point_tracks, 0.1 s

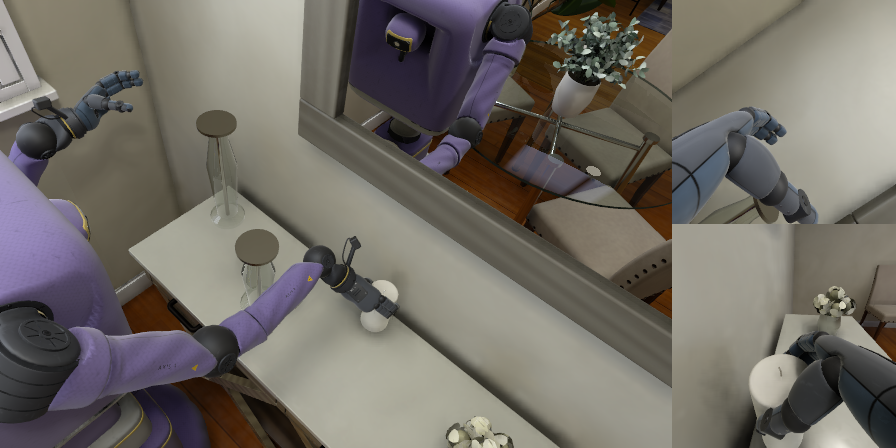R 109 173 1102, 42 22 88, 60 66 -45, 65, tips 17 2 106, 26 82 106, 7 82 106. L -428 -274 957, 99 -13 2, 12 78 -62, 83, tips 17 11 104, 26 -92 107, 7 -92 107. Camera 1077, 10 -63 -77
0: (361.6, 290.5, 0.997)
1: (369.2, 282.3, 1.121)
2: (391.8, 308.2, 1.083)
3: (0.017, 0.002, 0.106)
4: (0.026, 0.082, 0.106)
5: (0.007, 0.082, 0.106)
10: (72.2, 99.2, 0.955)
11: (125.8, 107.0, 0.925)
12: (133.7, 77.5, 0.989)
13: (0.017, 0.011, 0.104)
14: (0.026, -0.092, 0.107)
15: (0.007, -0.092, 0.107)

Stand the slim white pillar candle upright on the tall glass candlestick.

0: (363.1, 284.3, 0.976)
1: (372.7, 278.7, 1.097)
2: (391.8, 300.4, 1.065)
3: (0.018, 0.030, 0.104)
4: (0.026, 0.060, 0.104)
5: (0.007, 0.069, 0.106)
10: (71.7, 99.2, 0.954)
11: (125.3, 107.0, 0.924)
12: (133.2, 77.4, 0.988)
